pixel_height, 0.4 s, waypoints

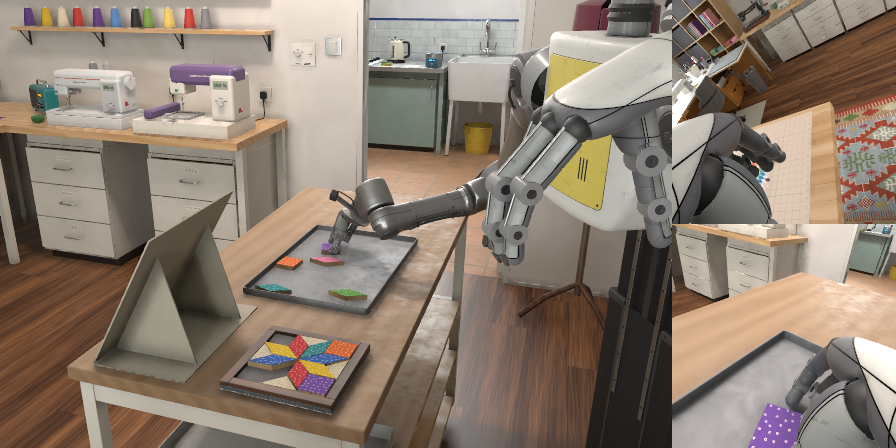R -17 634 1552, -47 88 2, 4 0 100, 34, tips 14 16 125, 17 85 126, 7 47 80, -11 43 71. L 179 169 441, 0 100 0, 99 0 14, 104, tips 9 10 133, 25 -112 135, 7 -113 135, -11 -113 131. Base. Camera 651, 0 35 94, 100 0 0

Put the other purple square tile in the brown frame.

R329246016500500500493t501505497i500495497m500500500r500500499 L578231482500500500500 B500500500
